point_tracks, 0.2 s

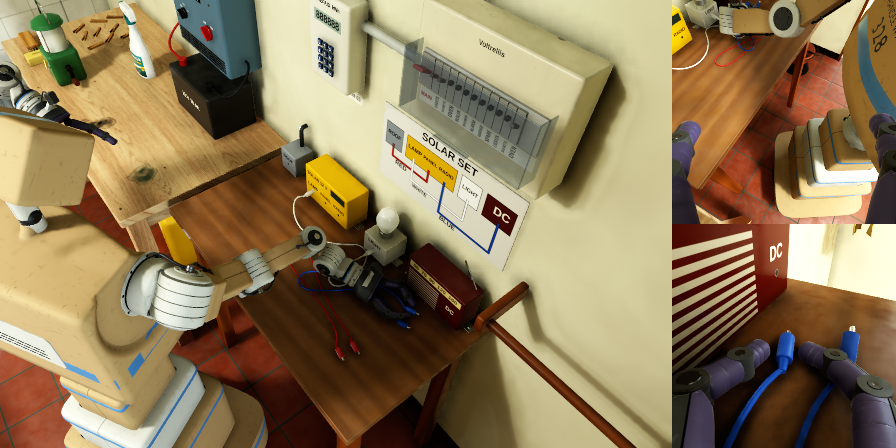R 183 214 1327, 85 51 -9, -46 66 -59, 21, tips 0 -19 146, 0 19 147. L -570 -158 1202, 71 68 18, -39 59 -70, 126, tips 0 75 146, 0 -74 147. Base. Camera 1140, 0 -67 -75
0: (366.5, 282.3, 1.338)
1: (410.1, 301.0, 1.339)
2: (403.9, 313.3, 1.314)
3: (0.000, -0.019, 0.146)
4: (0.000, 0.019, 0.147)
10: (45.9, 116.8, 1.180)
11: (63.9, 171.0, 1.151)
12: (110.0, 139.1, 1.253)
13: (0.000, 0.075, 0.146)
14: (0.000, -0.074, 0.147)
base: (0.000, 0.000, 0.000)

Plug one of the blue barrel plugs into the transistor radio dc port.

0: (366.5, 282.8, 1.338)
1: (410.2, 301.1, 1.341)
2: (403.4, 314.5, 1.314)
3: (0.000, -0.021, 0.146)
4: (0.000, 0.020, 0.148)
10: (45.9, 116.7, 1.180)
11: (63.9, 171.0, 1.151)
12: (110.0, 139.0, 1.253)
